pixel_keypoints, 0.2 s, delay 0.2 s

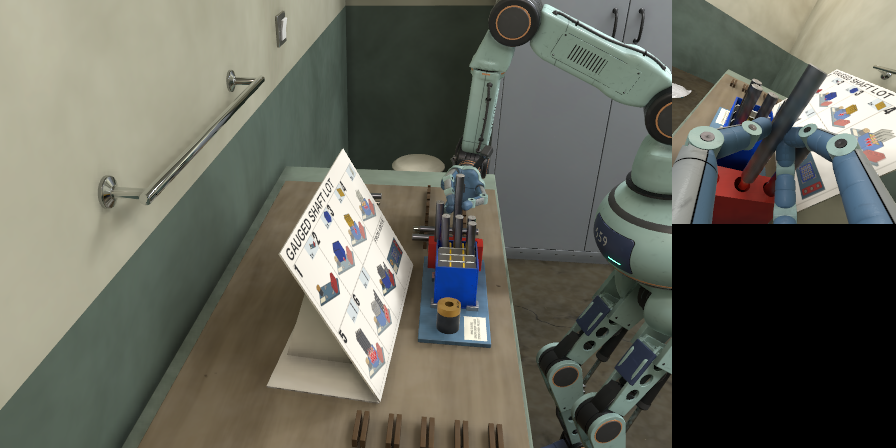R 244 -41 1299, -33 43 -84, -94 -13 30, 8, tips 0 -21 146, 5 5 143, -6 5 143. Base. Camera 750, -3 -88 -47

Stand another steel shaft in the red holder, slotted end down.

R626439500626475500609472502t500524487i479485482m521486482 B500500500
